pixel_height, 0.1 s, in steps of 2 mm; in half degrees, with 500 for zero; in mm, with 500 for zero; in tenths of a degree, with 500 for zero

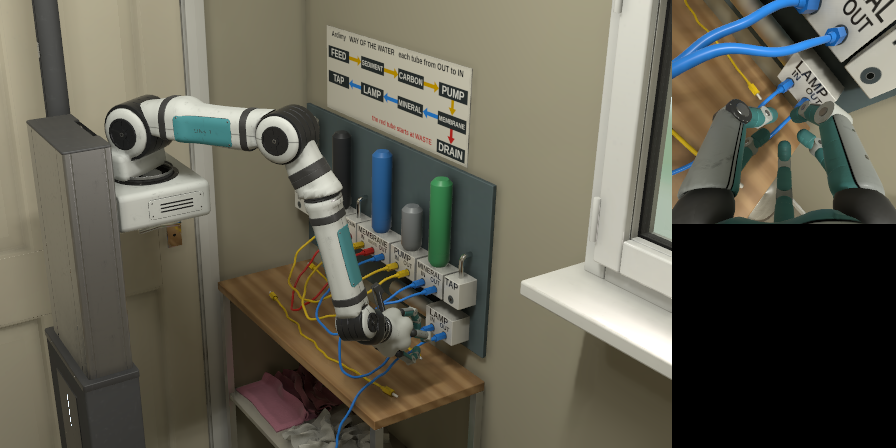R 166 1033 1845, 51 52 68, 66 27 -70, 36, tips 0 -26 146, 25 -8 146, 14 21 146, -15 22 146, -25 -9 147. Base. Camera 1956, 0 38 93, 100 1 0

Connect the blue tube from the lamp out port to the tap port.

R405337464484472491501t500500500i500500500m500500500r500500500l499500500 B500500500
